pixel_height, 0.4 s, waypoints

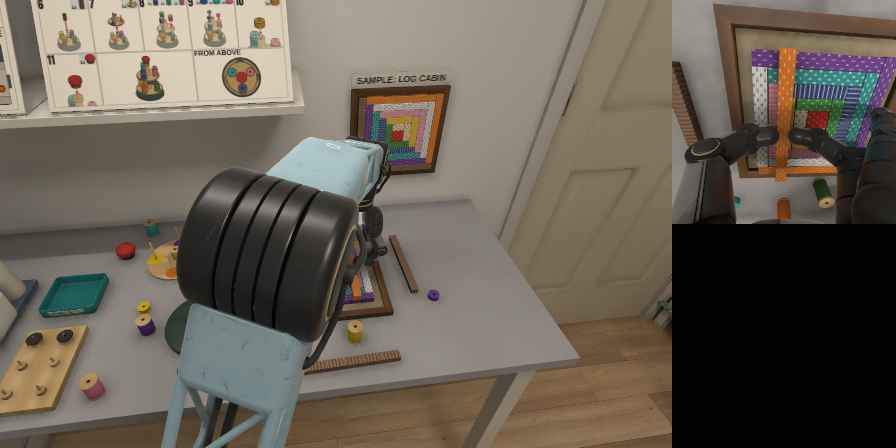R 38 645 646, -6 100 -1, -99 -6 -13, 10, tips 0 -18 158, 30 114 165, 0 15 160, -30 114 165. Camera 679, 0 63 78, 100 -1 0

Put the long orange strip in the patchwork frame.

R350263036500500500490t500505497i500487509m500491495r500486509
